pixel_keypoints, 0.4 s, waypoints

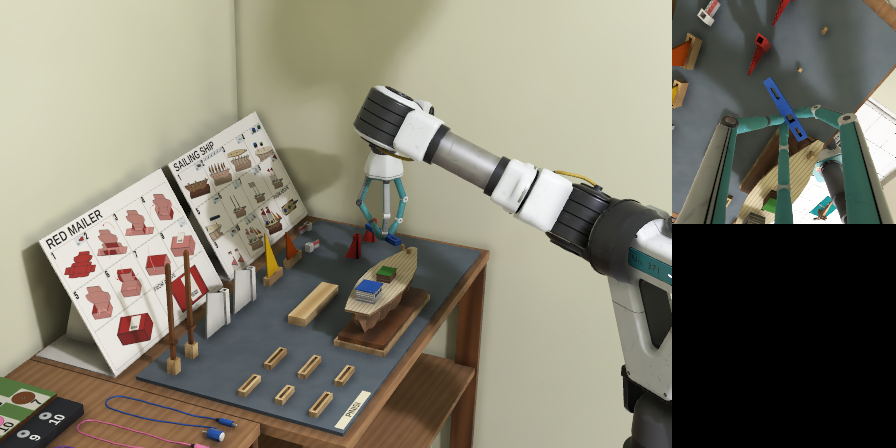R 103 25 2372, -1 91 41, 92 17 -34, 9, tips 0 -5 198, 20 11 199, -4 2 198. Base. Camera 1118, 1 -91 -41

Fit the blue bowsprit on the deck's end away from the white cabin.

R558428482551499486561506479t500516493i475485490m521488489 B500500500
